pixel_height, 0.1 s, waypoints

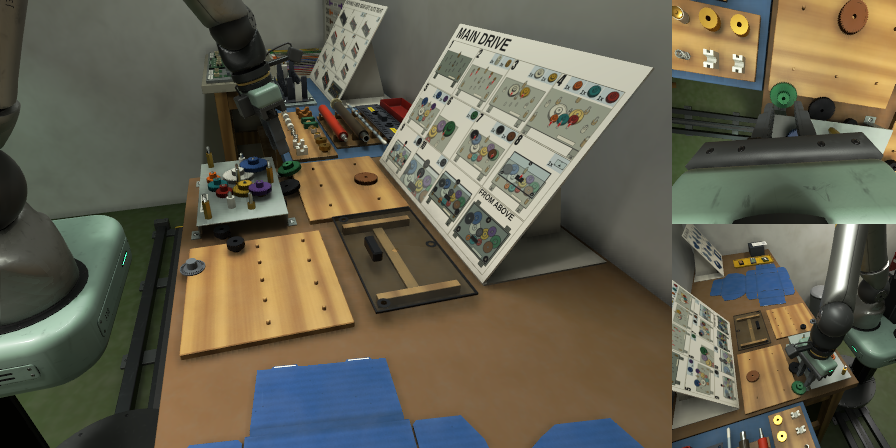R -116 297 777, 26 96 5, 46 -8 -88, 28. Base. Camera 362, -1 53 85, 100 2 0

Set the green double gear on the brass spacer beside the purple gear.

R278144064500500499500 B500500500
